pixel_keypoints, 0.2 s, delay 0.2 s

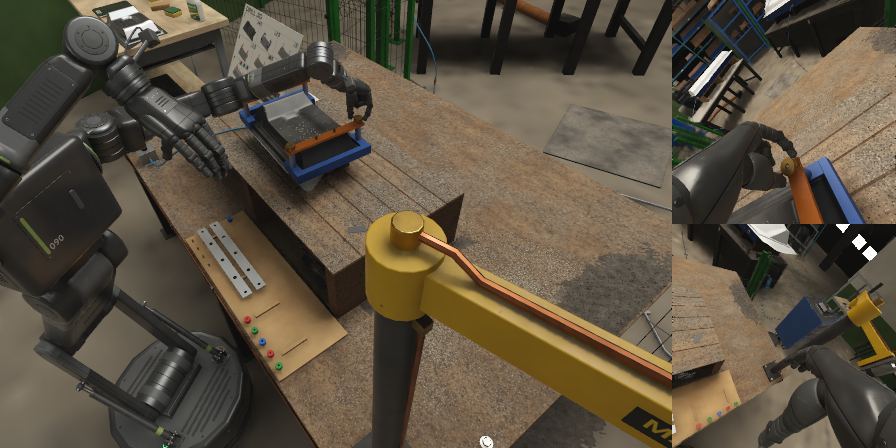R -246 -112 747, 5 69 72, 94 21 -26, 96, tips 15 -12 123, 21 106 124, 4 106 125, -13 107 122, -28 104 102. L 63 -315 1248, 5 68 73, -82 44 -36, 4, tips -2 -34 125, 31 -61 125, 6 -44 73, -10 -41 65, -21 -40 59. Base. Camera 1090, -5 -69 -73

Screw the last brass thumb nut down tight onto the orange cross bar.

R337311500 L520281500515341498526335502t517510500i484489500m500500500l500500500 B500500500
